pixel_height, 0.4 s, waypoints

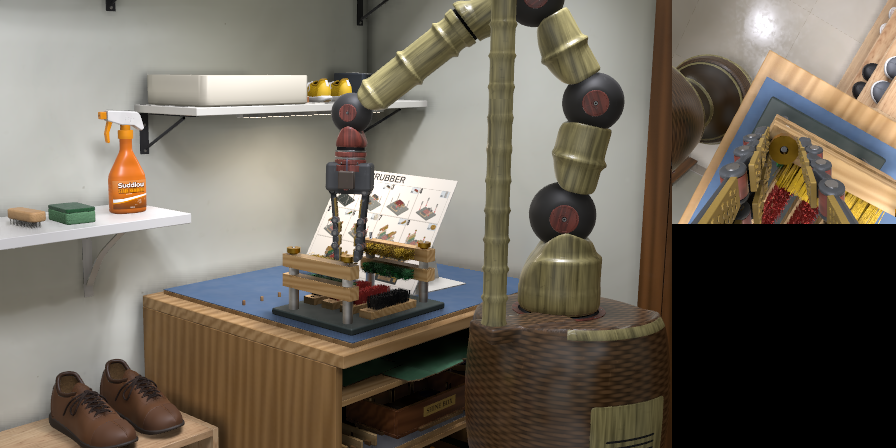R 27 360 1816, -2 100 -6, -98 -1 21, 27. Base. Camera 541, 0 17 99, 100 -1 0

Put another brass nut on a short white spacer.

R347249181500500500510 B500500500
